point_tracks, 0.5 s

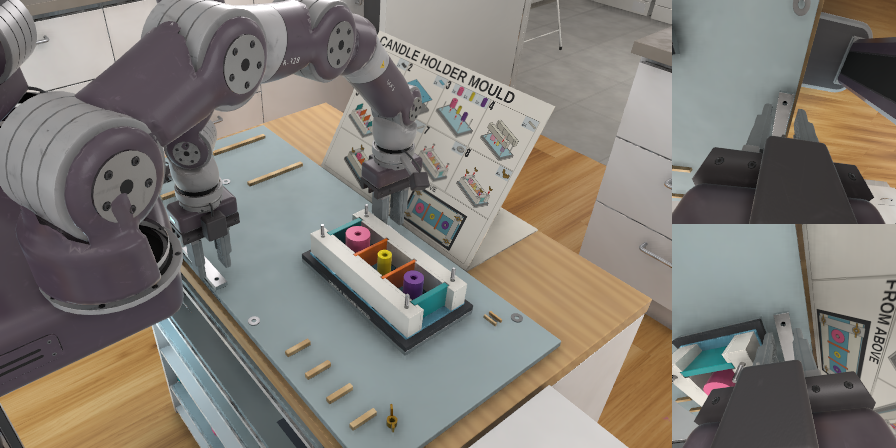R 93 -9 1068, 0 80 60, 83 -34 45, 27. L -201 62 974, 0 80 60, -80 36 -47, 34. Base. Camera 687, 0 -80 -61
0: (391.5, 159.7, 0.996)
1: (377.2, 222.6, 1.058)
2: (398.0, 213.8, 1.079)
10: (200.4, 200.7, 0.901)
11: (195.5, 268.3, 0.961)
12: (225.4, 255.3, 0.986)
base: (0.000, 0.000, 0.000)

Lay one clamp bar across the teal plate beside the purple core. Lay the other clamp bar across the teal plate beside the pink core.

0: (392.0, 170.6, 1.010)
1: (377.9, 232.0, 1.071)
2: (398.4, 223.2, 1.092)
10: (203.4, 212.9, 0.914)
11: (197.7, 278.8, 0.974)
12: (227.2, 265.8, 1.000)
